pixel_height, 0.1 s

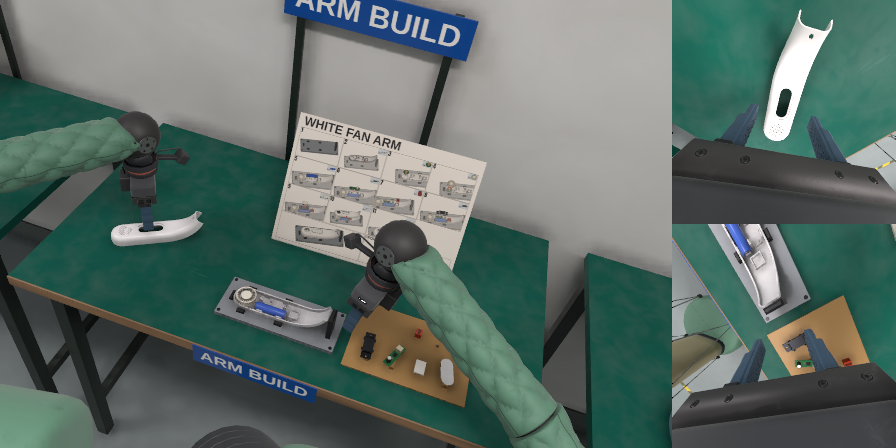R 155 860 648, -18 98 4, 55 7 83, 56. L -301 890 903, 0 100 0, 26 0 -97, 70. Base. Camera 964, 9 69 72, 99 -13 0

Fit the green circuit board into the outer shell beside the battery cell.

R383325095507510502500 L147211074 B500500500
